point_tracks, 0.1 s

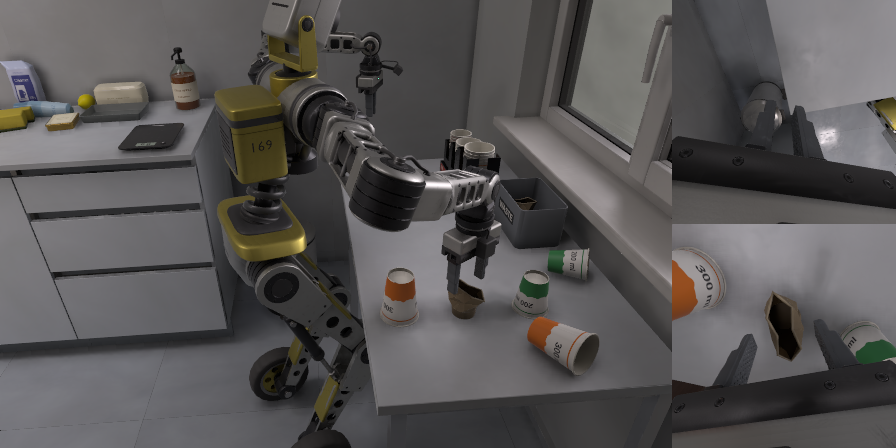R 260 110 982, 4 86 52, 81 -33 49, 68. L 113 -363 1591, 4 86 52, -37 49 -79, 20. Base. Camera 1431, -4 -86 -51
0: (472.0, 227.0, 0.920)
1: (450.1, 286.9, 0.960)
2: (480.1, 270.2, 1.003)
10: (369.9, 72.8, 1.529)
11: (367.9, 112.4, 1.575)
12: (371.8, 108.5, 1.606)
base: (0.000, 0.000, 0.000)

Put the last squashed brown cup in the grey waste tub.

0: (471.0, 233.9, 0.929)
1: (449.7, 293.1, 0.969)
2: (478.8, 275.9, 1.013)
10: (370.0, 72.8, 1.529)
11: (368.0, 112.4, 1.575)
12: (371.9, 108.6, 1.606)
